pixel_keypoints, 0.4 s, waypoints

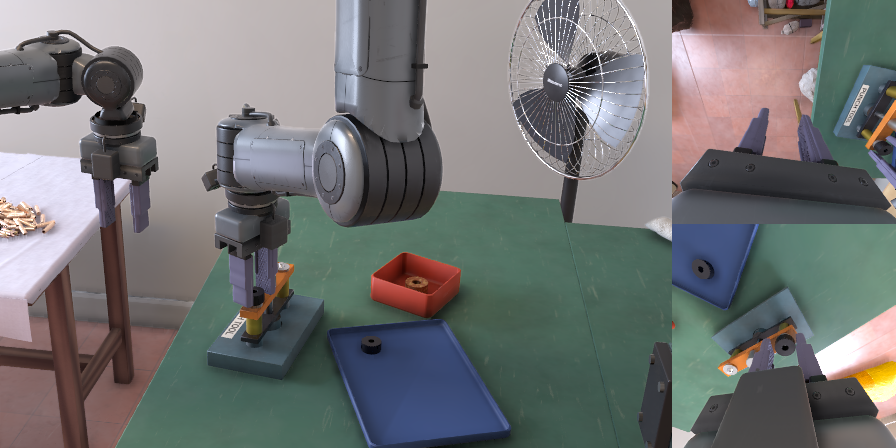R -109 88 1214, -2 91 42, -61 32 -73, 34. L -303 -7 1296, -3 91 42, 96 15 -26, 42. Base. Camera 702, 3 -91 -42

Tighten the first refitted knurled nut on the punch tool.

R417474500414582503421611497 L283373500308496500269486500 B500500500
